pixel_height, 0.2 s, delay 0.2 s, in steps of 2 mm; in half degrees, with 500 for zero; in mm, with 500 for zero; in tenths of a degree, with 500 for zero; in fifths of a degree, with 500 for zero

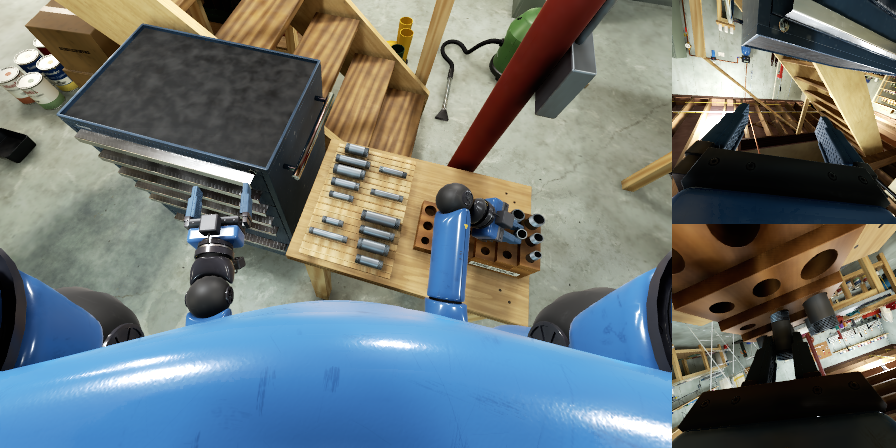R 448 656 267, 85 51 -15, 29 -21 93, 26. L -244 523 308, -9 5 99, -100 0 -9, 94. Base. Head 0 66. Camera 1601, 0 91 41, 100 0 0

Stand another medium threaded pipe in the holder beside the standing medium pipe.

R511234468495500502490 L221192539 B500500500
